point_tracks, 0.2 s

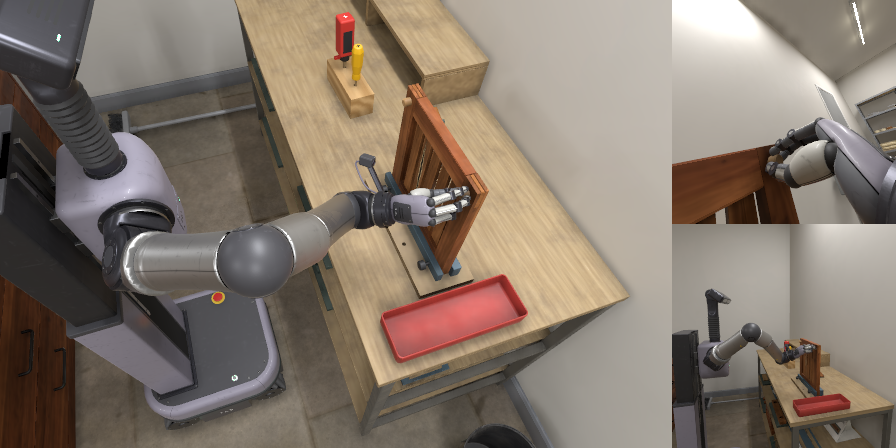R 208 -51 726, 95 -26 17, 26 32 -91, 8, tips 13 27 104, 20 46 105, 5 50 106, -8 34 55. Base. Camera 877, 1 -55 -84
0: (392.7, 211.1, 0.706)
1: (454.5, 190.7, 0.739)
2: (463.1, 195.1, 0.714)
3: (0.013, 0.027, 0.104)
4: (0.020, 0.046, 0.105)
5: (0.005, 0.050, 0.106)
6: (-0.008, 0.034, 0.055)
base: (0.000, 0.000, 0.000)

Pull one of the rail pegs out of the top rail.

0: (388.6, 212.5, 0.705)
1: (451.8, 192.7, 0.735)
2: (457.8, 195.8, 0.717)
3: (0.014, 0.036, 0.102)
4: (0.019, 0.043, 0.104)
5: (0.005, 0.044, 0.104)
6: (-0.008, 0.034, 0.053)
